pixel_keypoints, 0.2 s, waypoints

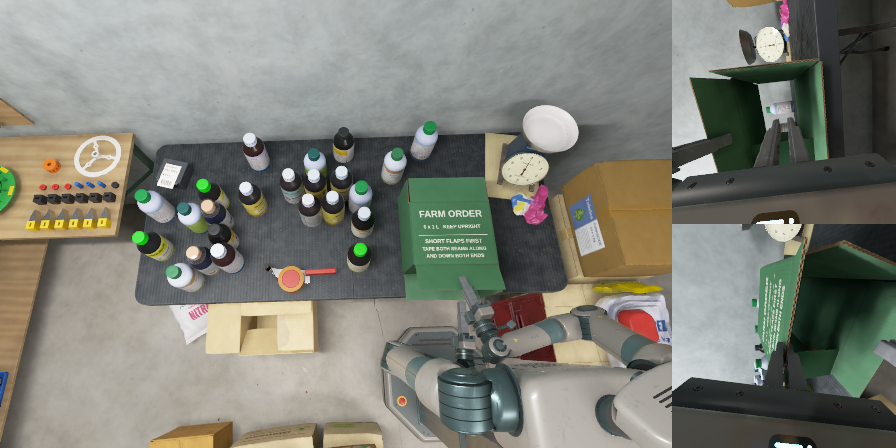R 457 206 1298, -18 -75 64, 1 65 76, 4. L 496 321 1416, 6 -93 35, 2 36 93, 14. Base. Camera 2279, -2 -32 -95

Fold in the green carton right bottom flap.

R639628502624583508624586501 L632672496629625497632623496 B500500500
